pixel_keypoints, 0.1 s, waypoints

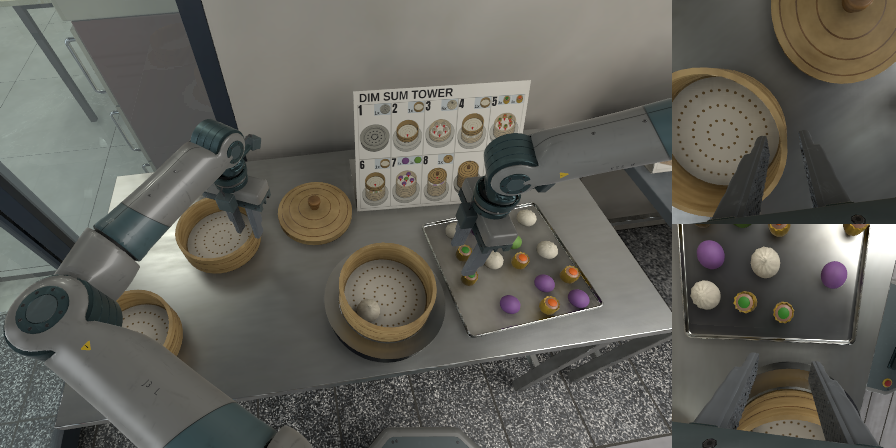R 256 63 754, 1 57 82, 12 81 -57, 57. L -197 11 856, 1 57 82, 95 25 -19, 34. Base. Camera 802, -1 -57 -82

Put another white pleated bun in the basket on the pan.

R676489612656515595657559602 L401456500 B500500500
